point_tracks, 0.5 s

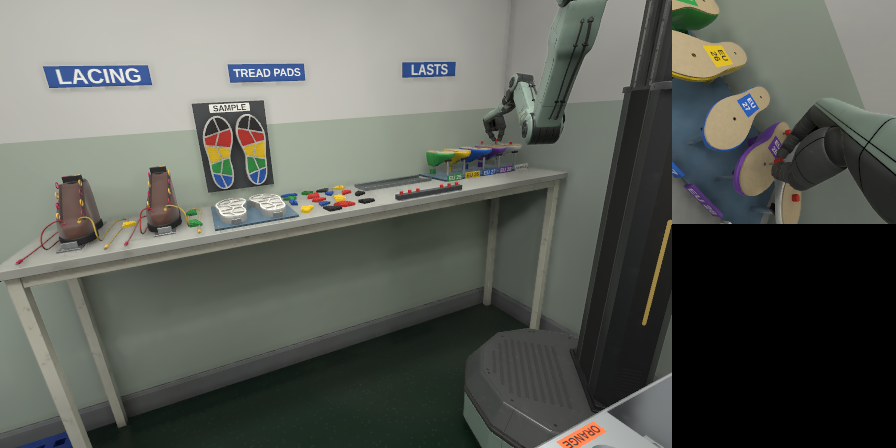R 731 -393 1516, 36 79 50, -52 -28 81, 0, tips 19 43 149, 22 69 151, 8 53 82, -13 50 73. Base. Camera 1111, -7 -95 -31
0: (492.4, 111.5, 1.456)
1: (497.6, 136.8, 1.508)
2: (493.6, 136.5, 1.524)
3: (0.019, 0.043, 0.149)
4: (0.022, 0.069, 0.151)
5: (0.008, 0.053, 0.082)
6: (-0.013, 0.050, 0.073)
base: (0.000, 0.000, 0.000)

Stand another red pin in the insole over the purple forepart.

0: (492.7, 113.9, 1.453)
1: (497.3, 139.2, 1.508)
2: (493.3, 138.7, 1.524)
3: (0.020, 0.048, 0.147)
4: (0.022, 0.065, 0.149)
5: (0.008, 0.053, 0.083)
